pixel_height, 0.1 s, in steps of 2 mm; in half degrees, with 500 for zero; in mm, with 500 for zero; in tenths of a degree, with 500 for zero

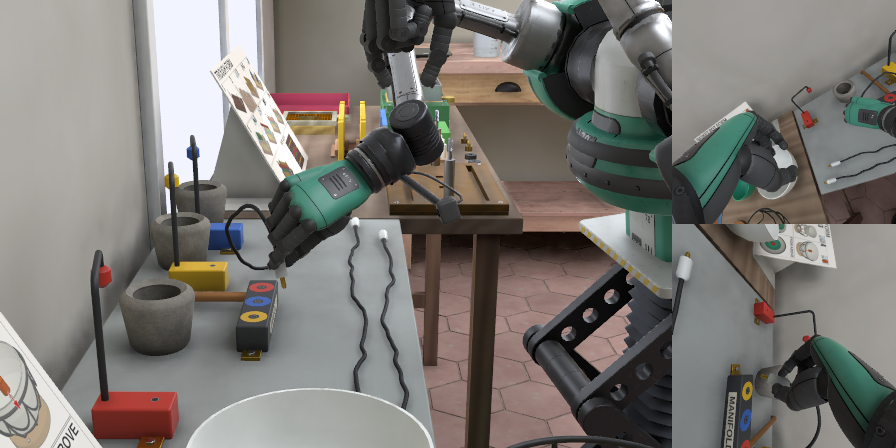R -66 370 1025, -57 78 26, -57 -15 -81, 3, tips 16 34 124, 16 60 126, 7 45 65, -10 43 58, -21 41 53. L 66 124 861, 0 100 0, 99 0 11, 15, tips 15 -26 125, 15 -68 125, 6 -44 75, -10 -40 66, -21 -39 59. Base. Camera 1343, 0 30 95, 100 1 0

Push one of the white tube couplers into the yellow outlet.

R272263481514491509497t500507498i501493498m500500500r500500500l500500500 L405072609500500500499t499500500i500500500m500500500r500500500l500500500 B500500500
